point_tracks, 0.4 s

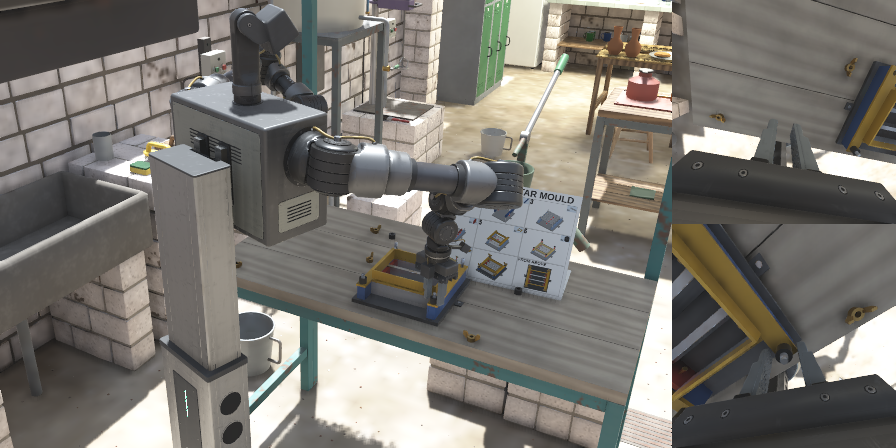R 262 196 1904, -1 90 43, 63 34 -70, 36. L -85 -65 2116, -1 90 43, 88 22 -43, 20. Base. Camera 1933, 1 -90 -43
0: (436.3, 256.8, 1.852)
1: (425.7, 292.1, 1.924)
2: (440.8, 300.7, 1.885)
10: (306.0, 163.4, 2.064)
11: (312.1, 202.6, 2.108)
12: (300.6, 199.9, 2.125)
base: (0.000, 0.000, 0.000)

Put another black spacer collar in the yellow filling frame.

0: (443.6, 243.8, 1.841)
1: (432.6, 279.7, 1.913)
2: (448.0, 288.1, 1.874)
